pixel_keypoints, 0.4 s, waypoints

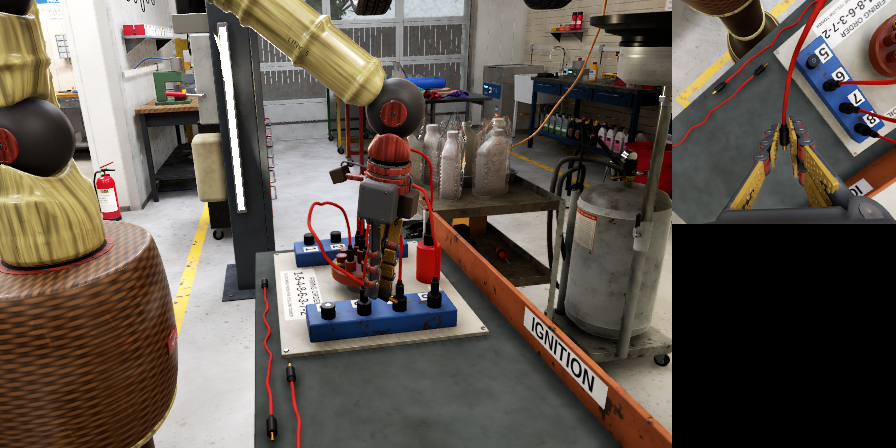R 63 95 812, -7 92 39, 47 -32 82, 14. Base. Camera 548, -4 -94 -34

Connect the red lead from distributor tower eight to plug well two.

R543368553536478544533473531 B500500500
